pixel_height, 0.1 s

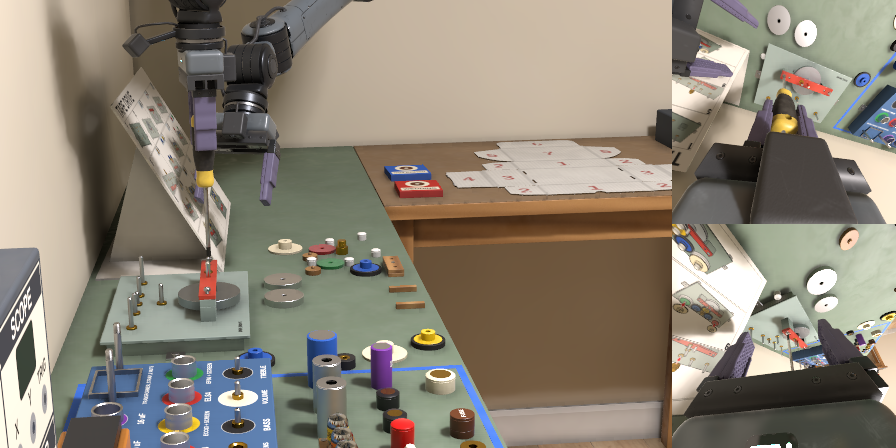R -159 398 1583, -12 84 -53, 97 -1 -22, 90. L -186 292 1473, -1 100 0, 26 0 -97, 32. Base. Camera 526, 0 27 96, 100 2 0

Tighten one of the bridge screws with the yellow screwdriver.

R232194127 L202138234500443500468 B500500500
